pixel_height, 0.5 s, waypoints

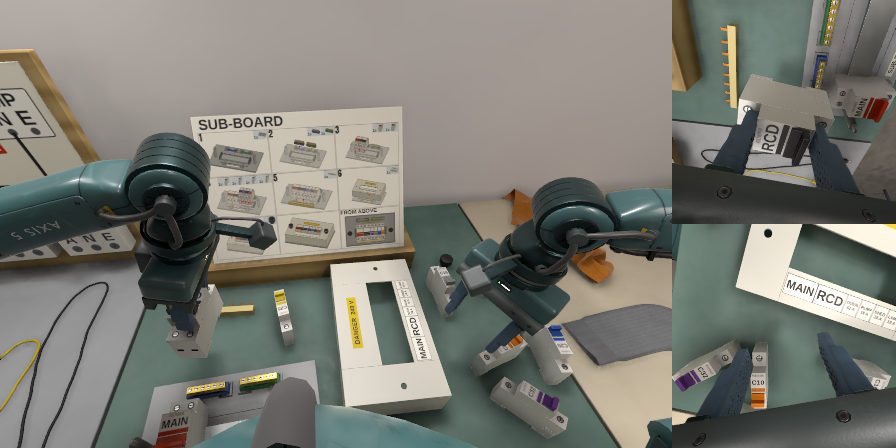R 200 408 225, -17 98 -3, -60 -8 80, 62. L -193 357 227, -22 97 0, 1 0 -100, 47. Base. Head -7 43. Camera 541, 0 68 73, 100 0 0

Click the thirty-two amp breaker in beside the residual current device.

R516345129484492505500 L192302185500500500490 B500500500 E500500
